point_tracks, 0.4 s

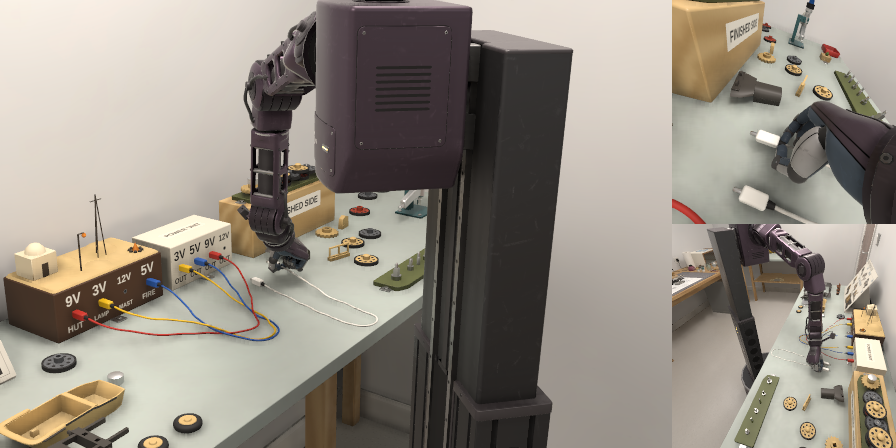R -117 99 1717, -29 78 55, 74 -18 65, 0, tips 15 30 90, 16 44 91, 5 37 57, -8 34 51, -18 33 46. Base. Camera 664, 2 -95 -32
0: (294.9, 225.7, 1.651)
1: (276.4, 270.7, 1.711)
2: (283.7, 268.7, 1.724)
3: (0.015, 0.030, 0.090)
4: (0.016, 0.044, 0.091)
5: (0.005, 0.037, 0.057)
6: (-0.008, 0.034, 0.051)
7: (-0.018, 0.033, 0.046)
base: (0.000, 0.000, 0.000)

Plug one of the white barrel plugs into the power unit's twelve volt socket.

0: (274.3, 212.0, 1.676)
1: (251.6, 258.6, 1.722)
2: (258.2, 257.1, 1.737)
3: (0.016, 0.034, 0.088)
4: (0.017, 0.040, 0.088)
5: (0.005, 0.037, 0.055)
6: (-0.008, 0.035, 0.048)
7: (-0.018, 0.034, 0.043)
